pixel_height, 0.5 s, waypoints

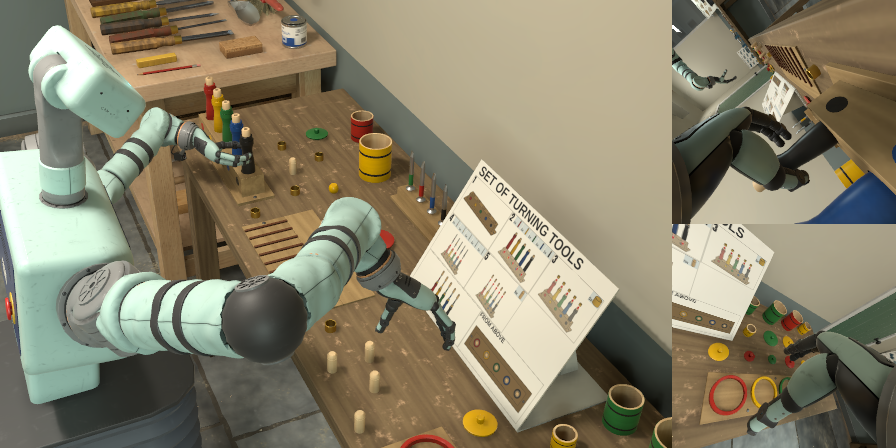R 113 880 957, 0 100 0, 97 0 -26, 81, tips 13 -10 103, 18 89 104, 3 90 105. L -212 1035 1731, 93 18 31, -32 1 95, 43, tips 13 -11 105, 20 -67 105, 6 -67 105. Base. Camera 1146, 0 58 81, 100 0 0

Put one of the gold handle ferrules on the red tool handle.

R412332266t500500500 L219133166500500500489t500490499i499506500m500506500 B500500500
